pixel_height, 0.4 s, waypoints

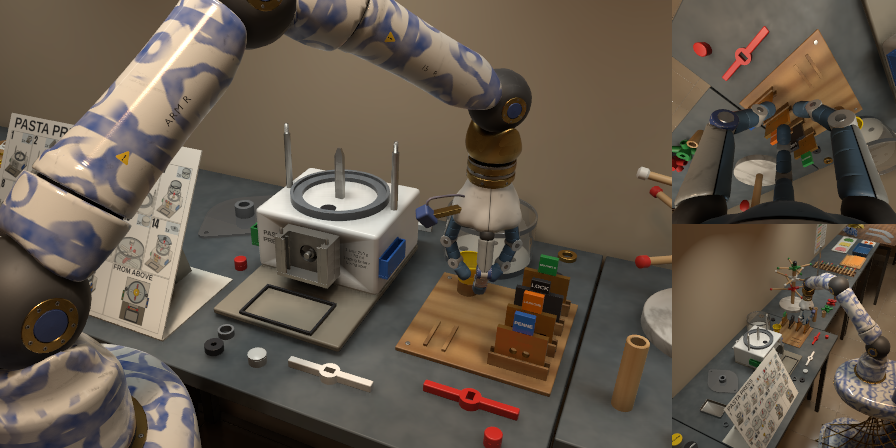R 188 502 759, 0 100 3, 14 -3 99, 24, tips 0 -20 147, 18 10 147, -18 10 146. Base. Camera 654, -1 48 88, 100 2 0

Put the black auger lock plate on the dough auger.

R533283150497538502501i500500500m500500500
